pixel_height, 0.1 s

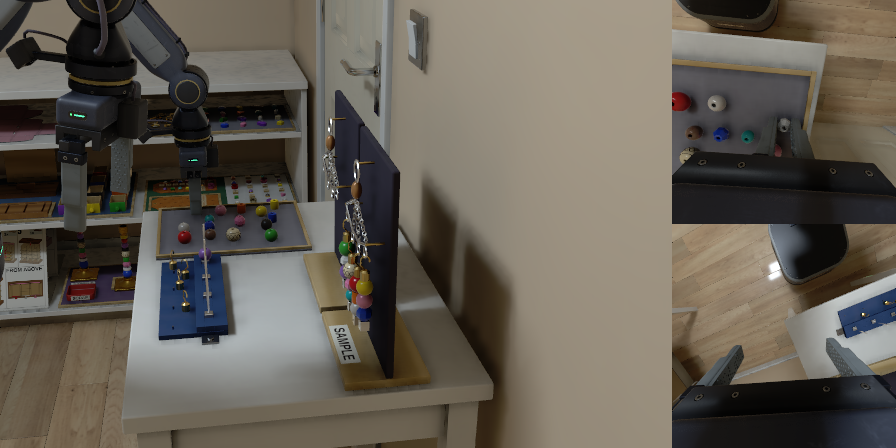R -251 326 856, -12 99 0, 14 2 99, 110. L -257 576 1481, 0 100 0, -16 0 99, 17. Base. Camera 594, 0 38 92, 100 0 0

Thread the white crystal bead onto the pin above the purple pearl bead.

R098198268 L194193042500500500495 B500500500
